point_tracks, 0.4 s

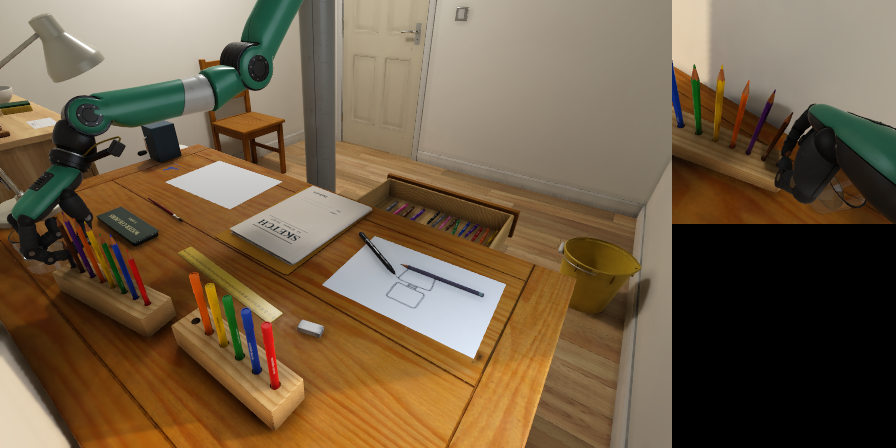R -505 62 668, 7 90 43, -54 40 -74, 0, tips 25 46 133, 28 68 135, 9 56 78. Camera 580, 0 -85 -53
0: (39.3, 196.3, 0.616)
1: (72.3, 253.4, 0.675)
2: (60.6, 258.3, 0.660)
3: (0.025, 0.046, 0.133)
4: (0.028, 0.068, 0.135)
5: (0.009, 0.056, 0.078)

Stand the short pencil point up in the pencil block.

0: (41.2, 199.7, 0.621)
1: (73.7, 256.4, 0.679)
2: (62.0, 261.3, 0.664)
3: (0.026, 0.053, 0.130)
4: (0.029, 0.060, 0.131)
